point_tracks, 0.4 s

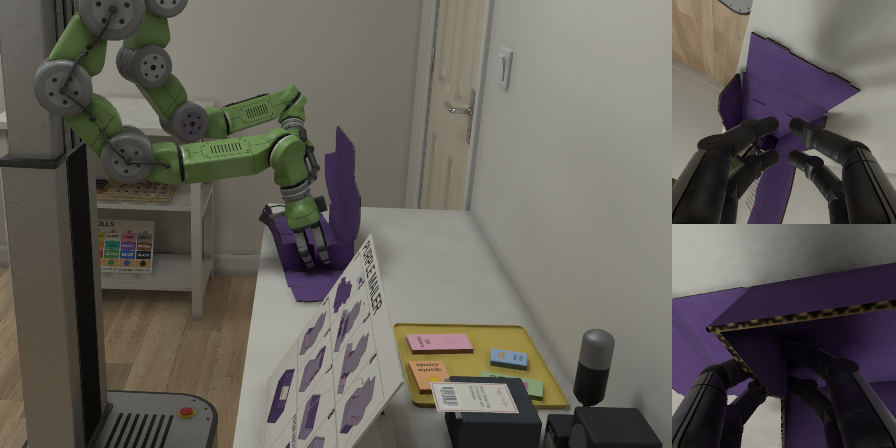R -39 77 1712, 28 90 35, -5 -34 94, 0, tips 17 -8 145, 18 4 145, -18 4 144, -18 -7 145. L -91 -103 2000, 13 88 -46, 82 16 54, 9, tips 18 12 147, 18 -13 147, -18 -12 147, -18 12 147. Base. Camera 689, 5 -94 -34
0: (300.2, 208.4, 1.671)
1: (316.9, 260.6, 1.703)
2: (316.6, 257.0, 1.722)
3: (0.017, -0.008, 0.145)
4: (0.018, 0.004, 0.145)
5: (-0.018, 0.004, 0.144)
6: (-0.018, -0.007, 0.145)
10: (293.7, 142.1, 2.055)
11: (303.7, 183.1, 2.008)
12: (293.9, 180.9, 1.992)
13: (0.018, 0.012, 0.147)
14: (0.018, -0.013, 0.147)
15: (-0.018, -0.012, 0.147)
16: (-0.018, 0.012, 0.147)
base: (0.000, 0.000, 0.000)

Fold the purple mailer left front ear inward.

0: (300.2, 213.5, 1.674)
1: (316.2, 265.6, 1.707)
2: (315.9, 262.0, 1.725)
3: (0.018, 0.022, 0.124)
4: (0.018, -0.037, 0.110)
5: (-0.019, -0.036, 0.112)
6: (-0.018, 0.035, 0.112)
10: (284.5, 141.1, 2.049)
11: (292.7, 183.7, 2.009)
12: (284.9, 180.3, 1.988)
13: (0.018, 0.012, 0.146)
14: (0.018, -0.013, 0.146)
15: (-0.018, -0.012, 0.146)
